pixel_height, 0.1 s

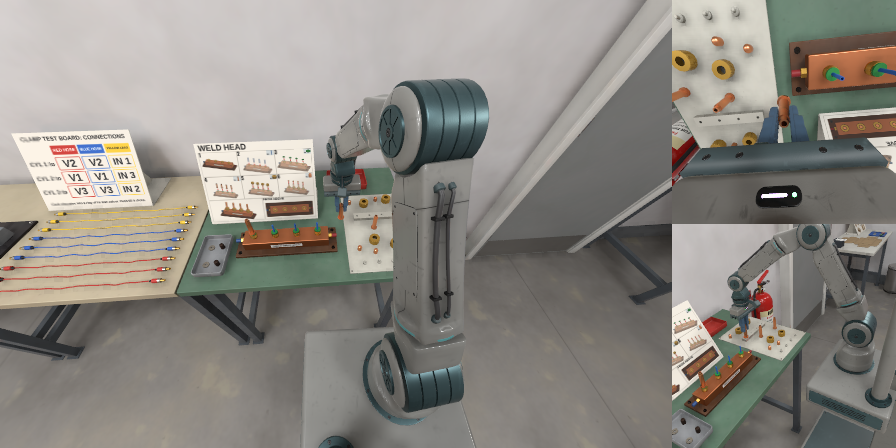R 18 546 537, 0 100 0, -100 0 -7, 14. Base. Head -2 50. Camera 679, 0 76 65, 100 0 0

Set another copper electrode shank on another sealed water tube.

R326204154500500500486 B500500500 E501500
